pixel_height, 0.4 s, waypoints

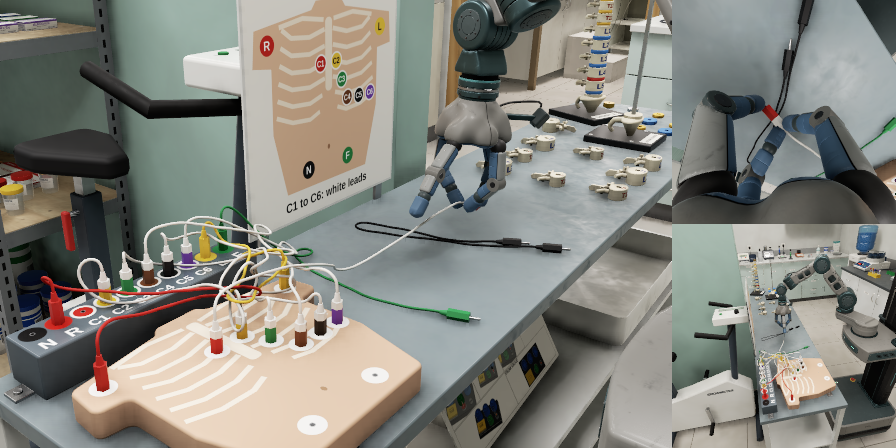R 196 388 1016, -6 100 -5, -69 -7 -72, 146, tips 0 -47 158, 10 0 154, 0 119 142, -10 0 154. Base. Camera 459, 0 39 92, 100 0 0

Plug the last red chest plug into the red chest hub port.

R463200072500500500493t500509501i490500494r510500494 B500500500
